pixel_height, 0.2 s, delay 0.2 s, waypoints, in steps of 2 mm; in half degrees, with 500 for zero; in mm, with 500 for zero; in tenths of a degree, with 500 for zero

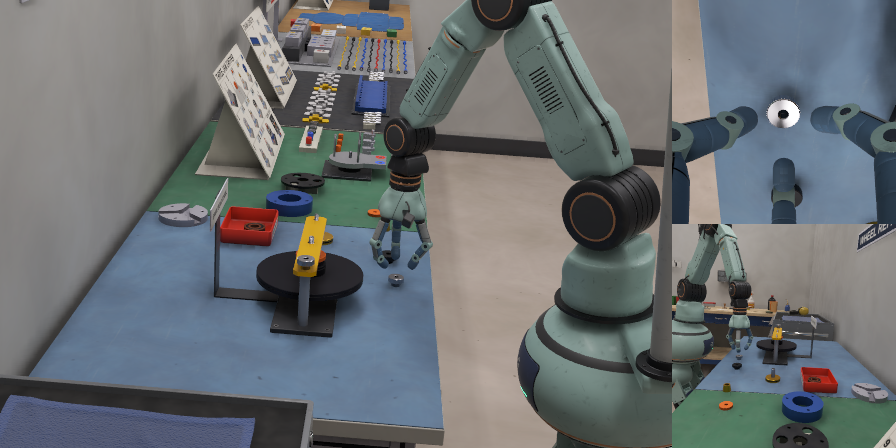R 165 732 1748, -1 100 1, -89 -1 46, 45, tips 0 -30 146, 26 15 146, -26 15 147. Base. Camera 1648, 2 36 93, 100 -6 0

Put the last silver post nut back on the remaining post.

R396261455500500500488t500506499i493496498m508496498 B500500500
